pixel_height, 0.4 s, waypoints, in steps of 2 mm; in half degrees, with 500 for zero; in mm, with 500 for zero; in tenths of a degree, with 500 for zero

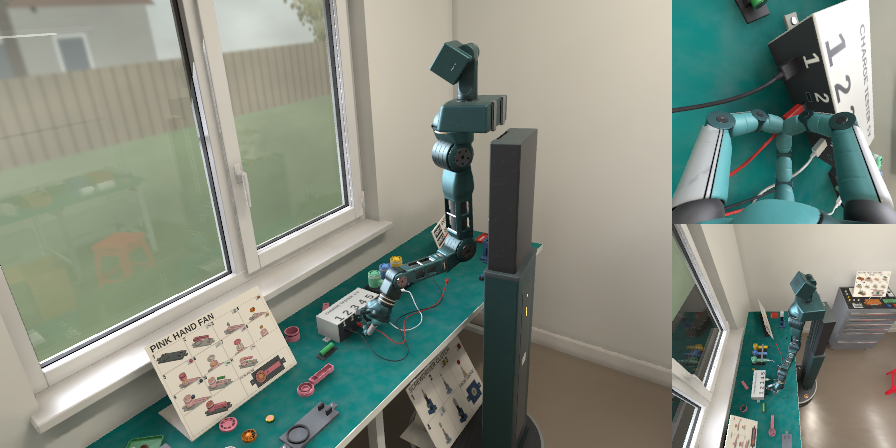R 5 996 1485, -49 77 42, 19 -38 91, 1, tips 0 -9 136, 6 3 135, -9 5 136. Base. Camera 1803, -4 37 93, 100 10 0

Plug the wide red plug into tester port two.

R363325403500499500500t500509494i492495494m510494492 B500500500
